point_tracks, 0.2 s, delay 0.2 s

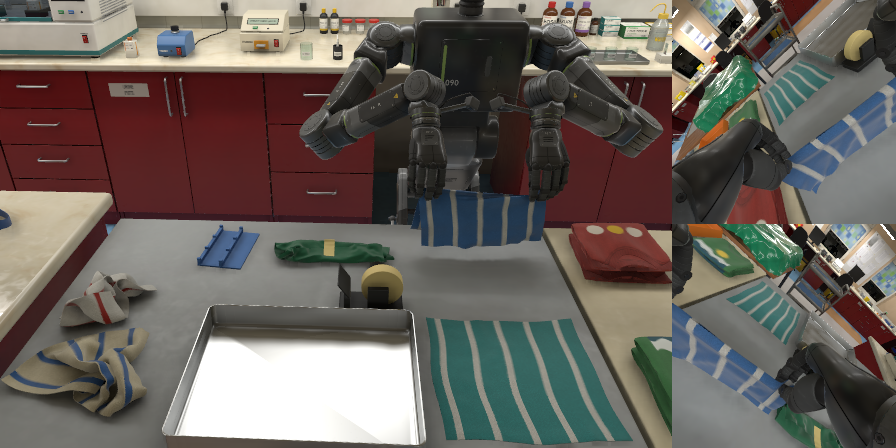R 208 -68 1228, 1 87 50, 1 50 -87, 0, tips 11 46 121, 23 51 124, 4 57 125, -12 50 122, -28 52 109. L 422 -64 1220, 1 87 50, 11 -50 86, 0, tips 15 -44 122, 18 -58 125, 4 -55 124, -12 -53 122, -28 -55 110. Base. Camera 1520, 0 -86 -51
0: (435.9, 139.0, 1.169)
1: (430.6, 189.3, 1.237)
2: (432.0, 193.4, 1.220)
3: (0.011, 0.046, 0.121)
4: (0.023, 0.051, 0.124)
5: (0.004, 0.057, 0.125)
6: (-0.012, 0.050, 0.122)
7: (-0.028, 0.052, 0.109)
10: (541.8, 140.3, 1.160)
11: (531.2, 190.8, 1.229)
12: (533.0, 195.1, 1.212)
13: (0.015, -0.044, 0.122)
14: (0.018, -0.058, 0.125)
15: (0.004, -0.055, 0.124)
16: (-0.012, -0.053, 0.122)
17: (-0.028, -0.055, 0.110)
base: (0.000, 0.000, 0.000)

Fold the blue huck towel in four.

0: (432.8, 133.7, 1.195)
1: (427.7, 183.0, 1.264)
2: (429.1, 187.1, 1.247)
3: (0.020, 0.074, 0.105)
4: (0.020, 0.036, 0.116)
5: (0.005, 0.046, 0.120)
10: (535.9, 134.7, 1.187)
11: (525.8, 184.3, 1.256)
12: (527.5, 188.4, 1.239)
13: (0.019, -0.072, 0.106)
14: (0.020, -0.039, 0.116)
15: (0.004, -0.048, 0.120)
17: (-0.028, -0.056, 0.110)
